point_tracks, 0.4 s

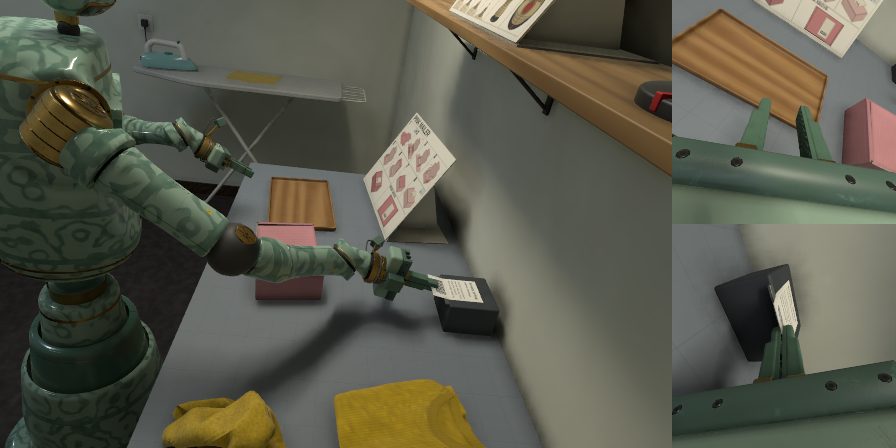R 214 137 1048, 94 29 16, 33 -82 -47, 0. L -255 -151 1352, 79 43 45, 33 33 -89, 30. Base. Camera 695, 11 -86 -49
0: (380.8, 269.5, 1.028)
1: (428.6, 287.3, 1.052)
2: (432.4, 280.5, 1.043)
10: (209.3, 150.1, 1.298)
11: (248.3, 172.6, 1.329)
12: (245.6, 168.7, 1.374)
base: (0.000, 0.000, 0.000)

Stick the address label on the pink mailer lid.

0: (365.7, 252.0, 1.005)
1: (416.0, 268.9, 1.027)
2: (419.4, 261.8, 1.017)
10: (208.4, 149.8, 1.297)
11: (247.5, 172.2, 1.328)
12: (244.8, 168.3, 1.373)
